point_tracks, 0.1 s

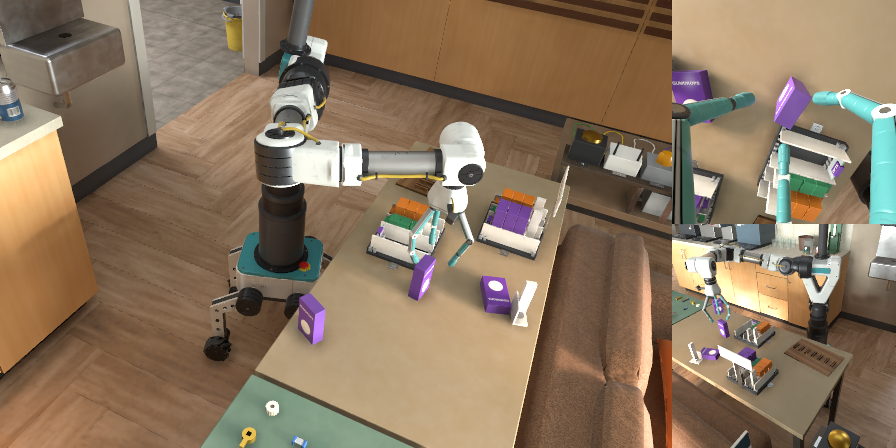R 225 68 1297, -8 77 63, -82 -41 39, 78, tips 0 -45 200, 39 23 200, -39 23 199. Base. Camera 1781, 8 -77 -63
0: (442.7, 212.0, 1.221)
1: (451.4, 261.7, 1.278)
2: (413.7, 243.5, 1.317)
3: (0.000, -0.045, 0.200)
4: (0.039, 0.023, 0.200)
5: (-0.039, 0.023, 0.199)
base: (0.000, 0.000, 0.000)

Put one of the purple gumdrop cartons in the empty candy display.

0: (441.7, 216.6, 1.225)
1: (450.0, 266.5, 1.280)
2: (412.6, 247.7, 1.320)
4: (0.040, 0.023, 0.200)
5: (-0.040, 0.023, 0.199)
